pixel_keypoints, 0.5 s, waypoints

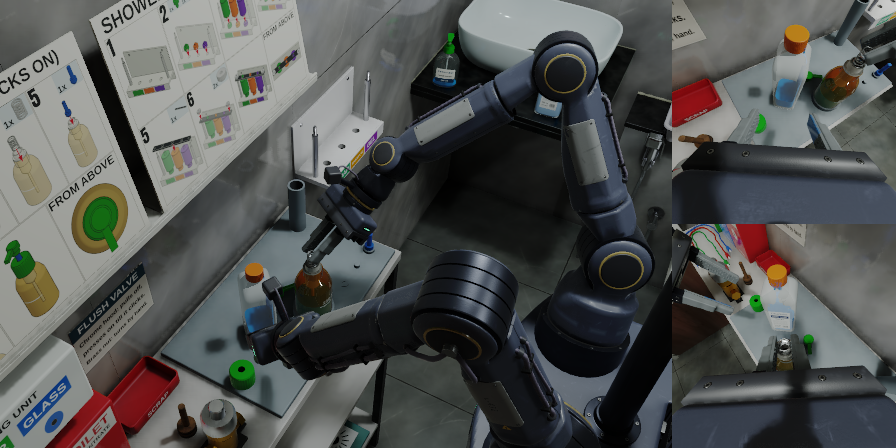R -41 51 1251, -64 73 26, -47 -63 62, 18. L -105 181 1164, -30 5 95, 91 -30 30, 70. Base. Camera 1098, 1 -71 -70

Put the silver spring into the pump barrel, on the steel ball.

R519476507483562503470533510 L454670500462644501411673499 B500500500
